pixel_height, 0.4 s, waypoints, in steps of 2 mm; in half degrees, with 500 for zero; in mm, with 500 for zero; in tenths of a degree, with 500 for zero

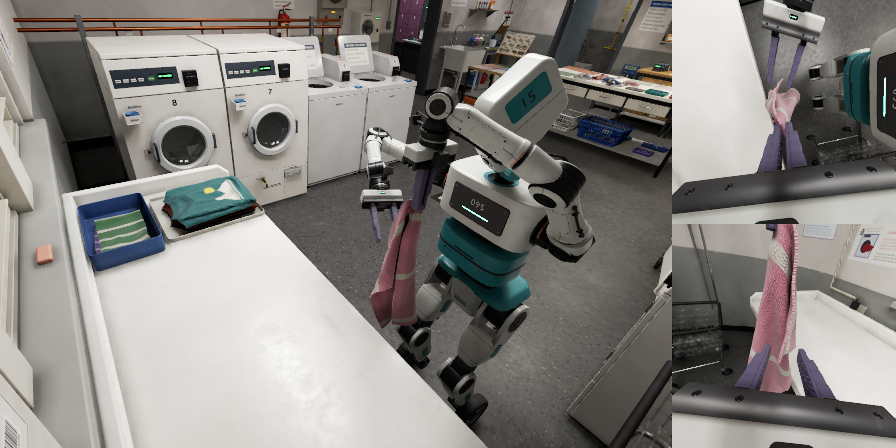R 197 639 862, 10 43 -90, -99 0 -12, 49. L 243 466 782, 0 100 0, 86 0 50, 7. Base. Camera 1731, 3 57 82, 100 -6 0

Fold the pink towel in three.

R388240543501499499483 L418203632500498500501 B501500500
